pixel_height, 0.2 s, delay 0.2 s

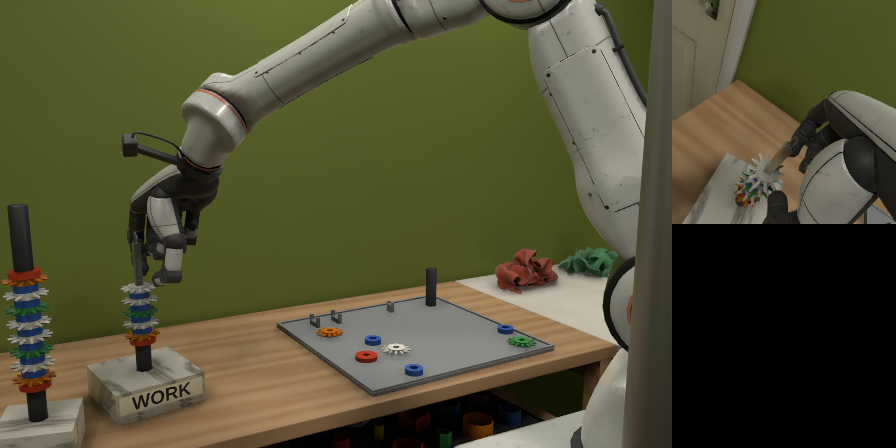R -279 267 965, -13 99 -7, -58 -2 81, 30, tips 23 31 156, 23 102 158, 9 62 105, -14 58 93, -31 57 83. Base. Camera 448, 0 19 98, 100 1 0

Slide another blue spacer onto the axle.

R199274181500500500499t500500500i500499500m500499499r500499501l500499502 B500500500
